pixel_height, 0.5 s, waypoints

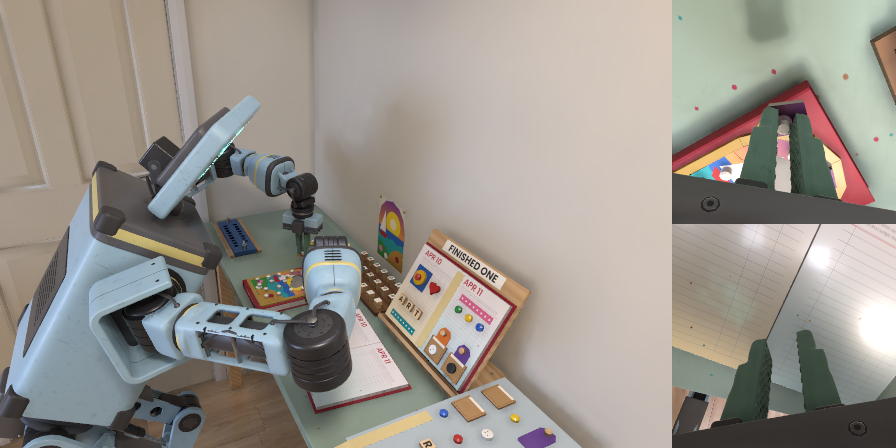R -6 687 885, 0 100 0, 83 0 -55, 21. L -94 689 1281, 0 100 0, 94 0 -33, 11. Base. Camera 769, 0 42 91, 100 -1 0

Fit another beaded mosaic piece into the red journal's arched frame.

R330330082 L307265070499441499497 B500500500
